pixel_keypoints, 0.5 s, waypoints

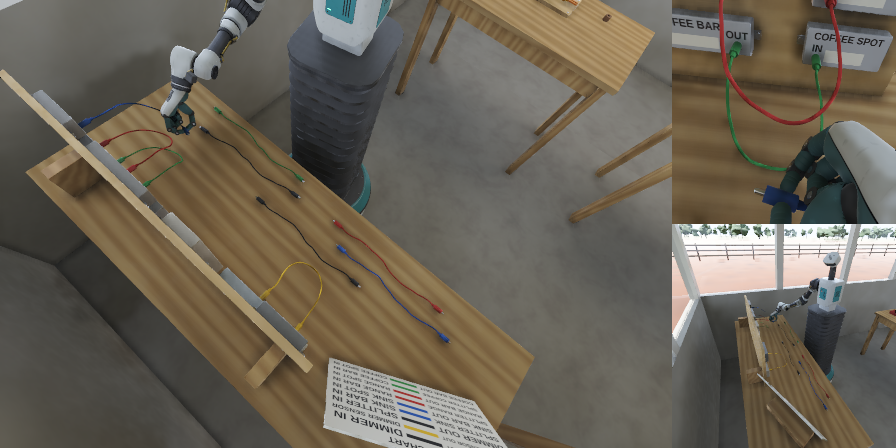R -512 -312 1092, 19 71 67, -81 50 -30, 2, tips 18 34 106, 18 57 108, 7 45 63, -10 43 57, -22 42 52. Base. Camera 1009, 11 -38 -92

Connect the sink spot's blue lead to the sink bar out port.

R314292375336351382332352388t500506497i501493496m500500500r500499500l501500499 B500500500
